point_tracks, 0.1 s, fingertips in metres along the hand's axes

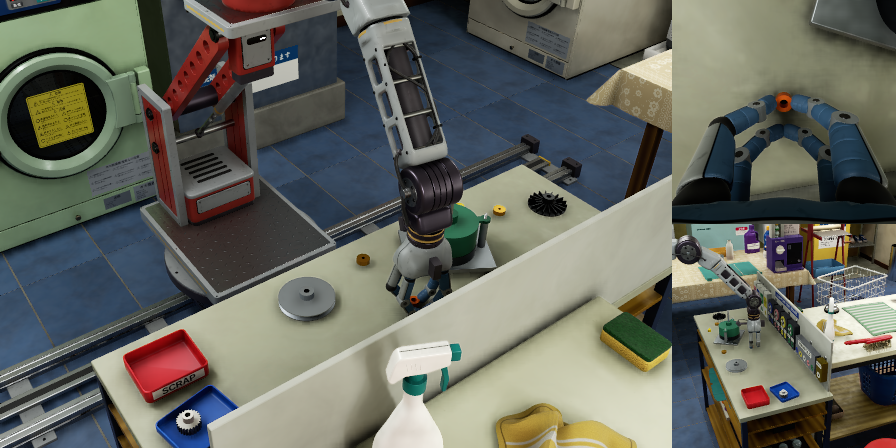R 143 140 1275, -1 79 61, 94 -21 27, 14, tips 19 -15 146, 18 15 146, -18 5 143, -18 -6 143. Base. Camera 911, 0 -79 -61
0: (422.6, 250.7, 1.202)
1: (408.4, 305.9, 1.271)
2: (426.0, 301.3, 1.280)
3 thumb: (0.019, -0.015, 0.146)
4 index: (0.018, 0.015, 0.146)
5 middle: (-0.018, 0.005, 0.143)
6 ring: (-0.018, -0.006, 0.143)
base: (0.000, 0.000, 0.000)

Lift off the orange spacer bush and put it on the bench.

0: (422.9, 252.9, 1.205)
1: (412.3, 307.0, 1.276)
2: (422.9, 304.3, 1.281)
3 thumb: (0.019, 0.002, 0.139)
4 index: (0.018, -0.010, 0.134)
5 middle: (-0.018, -0.011, 0.134)
6 ring: (-0.018, 0.010, 0.135)
